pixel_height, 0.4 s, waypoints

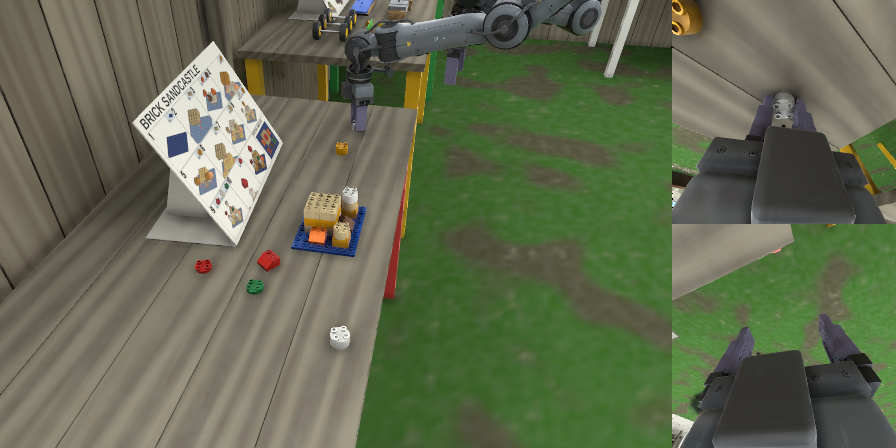R 319 520 1321, 0 100 0, 37 0 93, 94. L 61 639 1265, 0 100 0, -26 0 96, 31. Base. Camera 660, 0 62 79, 100 0 0

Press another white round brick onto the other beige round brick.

R453072140 L358118035500500500470 B500500500
